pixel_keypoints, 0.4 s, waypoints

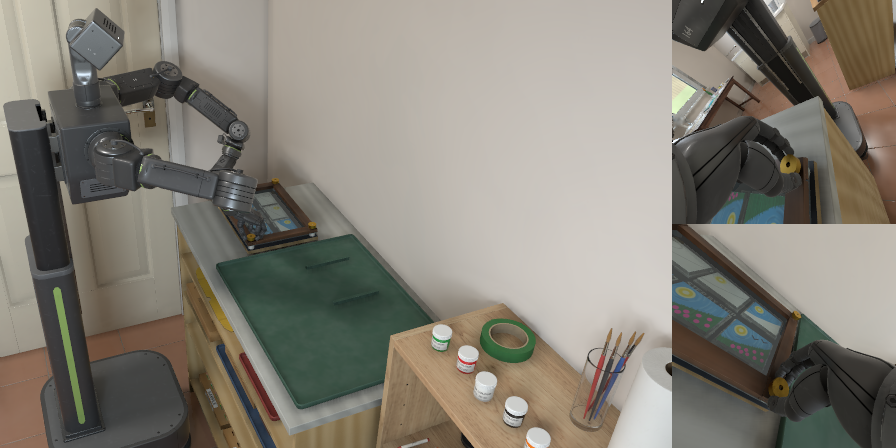R -253 36 2032, -6 85 52, 96 -9 27, 21, tips 13 22 104, 20 56 105, 5 55 104, -8 36 47, -18 35 43. L -389 -117 2263, -5 85 52, 54 -41 73, 21, tips 13 -21 105, 20 -54 105, 6 -55 106, -8 -36 47, -18 -35 43. Base. Camera 2000, 6 -85 -52

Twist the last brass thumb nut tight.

R415465500410523493419511507t500497500i500502500m500504500r500499500l501499500 L382398500382441502384452498t500503500i500494500m500495500r500500500l501501501 B500500500
